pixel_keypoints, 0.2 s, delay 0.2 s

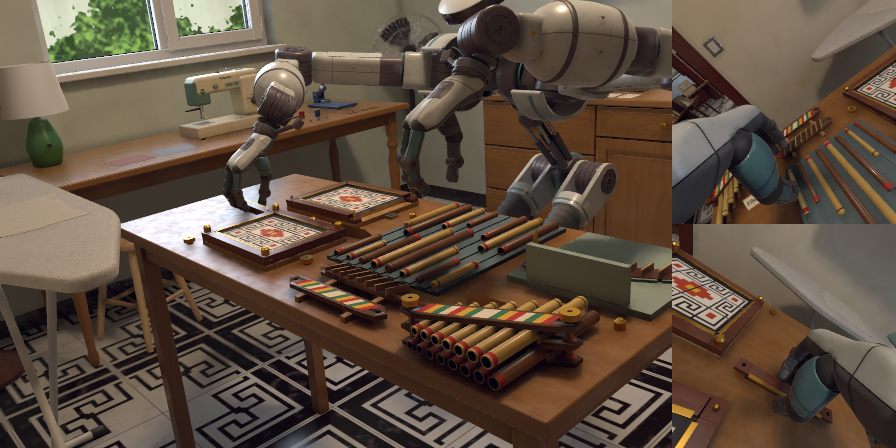R -211 -56 1666, 10 95 31, -83 25 -51, 29, tips 22 33 153, 30 82 155, 5 83 154. L 168 -80 1124, 10 95 31, 82 -25 51, 58, tips 22 -19 153, 30 -97 155, 6 -97 155. Base. Camera 1265, -10 -95 -31

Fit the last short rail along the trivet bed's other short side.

R410396500421463497412467503t500510499i500491499m500495500 L593323500612421499581435501t500500500i500500500m500500500 B500500500
